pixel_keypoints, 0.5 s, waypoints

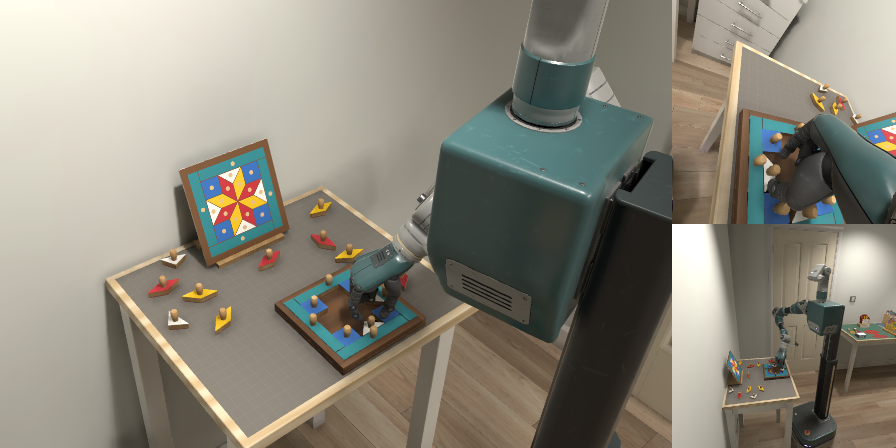R 61 158 1235, -5 79 62, -98 8 -18, 17, tips 15 24 125, 15 68 125, 7 44 69, -10 40 62, -21 40 55. Camera 923, 3 -80 -61

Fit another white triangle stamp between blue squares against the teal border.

R500540491507618490489618494t501501500i500501500m500500504r500500504l500499504
